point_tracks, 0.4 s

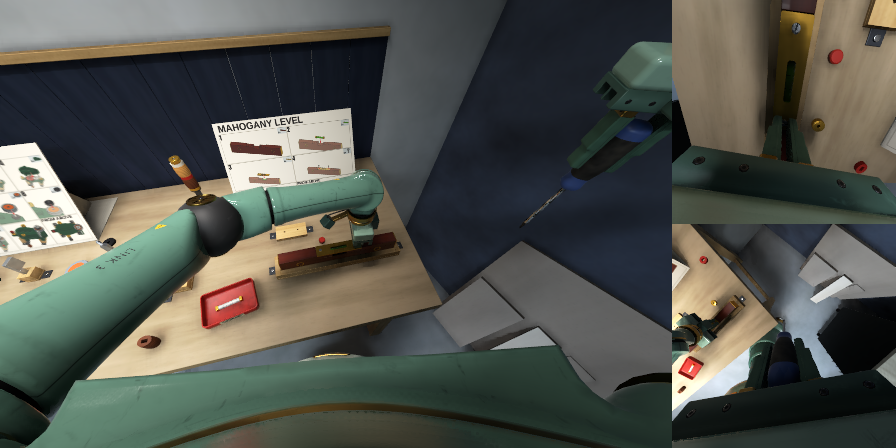R 353 -88 304, 2 58 82, 97 19 -16, 29. L 60 49 637, 1 58 82, -10 -81 58, 8. Base. Head -4 54. Camera 628, 0 -58 -81
0: (716.4, 51.8, 0.206)
1: (574.6, 155.6, 0.308)
2: (616.4, 160.7, 0.300)
10: (359.5, 214.7, 0.539)
11: (355.3, 236.2, 0.645)
12: (356.8, 244.7, 0.629)
base: (0.000, 0.000, 0.000)
head: (-0.063, 0.950)

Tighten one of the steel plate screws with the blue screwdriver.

0: (717.0, 51.2, 0.205)
1: (587.0, 156.9, 0.305)
2: (604.0, 159.0, 0.302)
10: (359.6, 214.5, 0.539)
11: (353.2, 235.1, 0.647)
12: (359.1, 245.7, 0.626)
head: (-0.064, 0.949)
